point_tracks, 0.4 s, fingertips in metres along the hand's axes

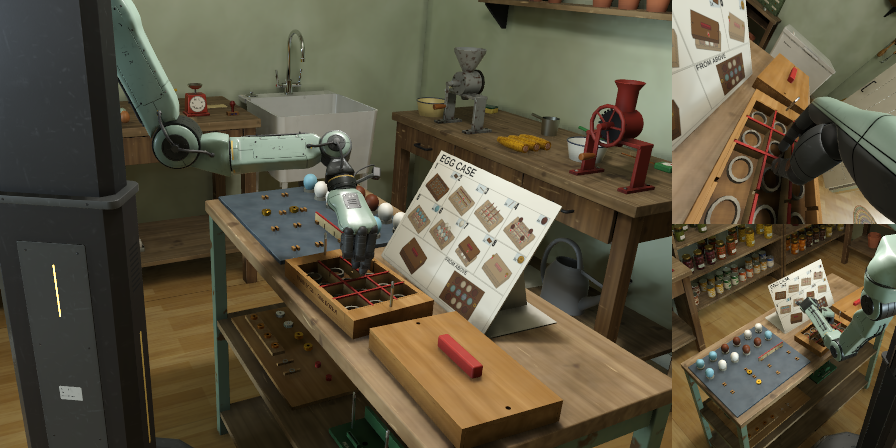R 51 88 1411, -2 95 31, 32 30 -90, 6, tips 19 38 149, 21 74 150, 8 52 85, -14 48 77. Base. Camera 674, 4 -93 -37
0: (360.3, 210.9, 1.374)
1: (356.4, 261.3, 1.423)
2: (360.5, 265.5, 1.400)
3 thumb: (0.019, 0.038, 0.149)
4 index: (0.021, 0.074, 0.150)
5 middle: (0.008, 0.052, 0.085)
6 ring: (-0.014, 0.048, 0.077)
base: (0.000, 0.000, 0.000)

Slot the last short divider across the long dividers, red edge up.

0: (356.3, 192.1, 1.399)
1: (351.9, 242.3, 1.448)
2: (358.0, 245.9, 1.427)
4 index: (0.021, 0.074, 0.149)
5 middle: (0.008, 0.052, 0.089)
6 ring: (-0.014, 0.048, 0.079)
